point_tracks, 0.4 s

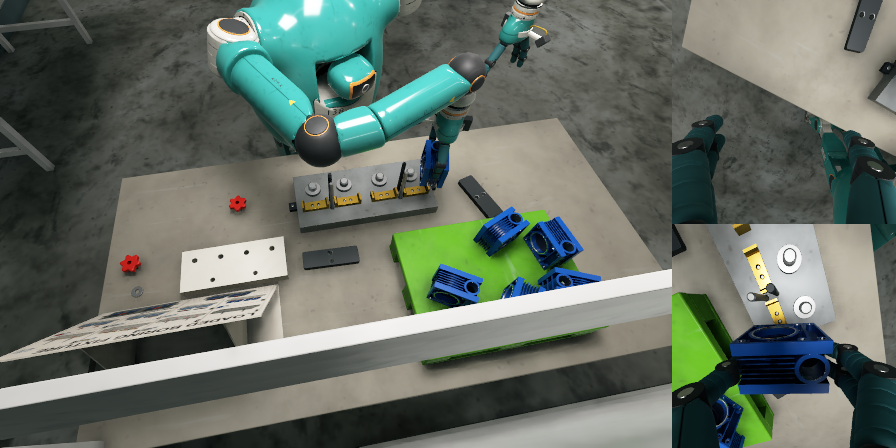R 246 -162 845, 2 50 86, 15 -86 49, 78, tips 0 -49 145, 12 46 147, -12 46 146. L 438 -415 928, 2 50 87, -83 49 -27, 126, tips 0 75 145, 12 -74 147, -12 -74 147. Base. Camera 822, -1 -50 -87
0: (448.2, 119.6, 0.742)
1: (435.3, 172.7, 0.821)
2: (435.3, 142.0, 0.870)
3: (0.000, -0.049, 0.145)
4: (0.012, 0.046, 0.147)
5: (-0.012, 0.046, 0.146)
10: (517.7, 24.4, 0.824)
11: (478.5, 79.3, 0.908)
12: (516.5, 58.9, 0.947)
13: (0.000, 0.075, 0.145)
14: (0.012, -0.074, 0.147)
15: (-0.012, -0.074, 0.147)
base: (0.000, 0.000, 0.000)

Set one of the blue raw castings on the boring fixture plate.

0: (432.2, 122.7, 0.780)
1: (425.6, 170.7, 0.863)
2: (417.4, 145.7, 0.904)
3: (0.000, -0.010, 0.138)
4: (0.012, 0.016, 0.142)
5: (-0.012, 0.015, 0.142)
10: (517.6, 24.4, 0.824)
11: (478.4, 79.3, 0.908)
12: (516.5, 58.9, 0.947)
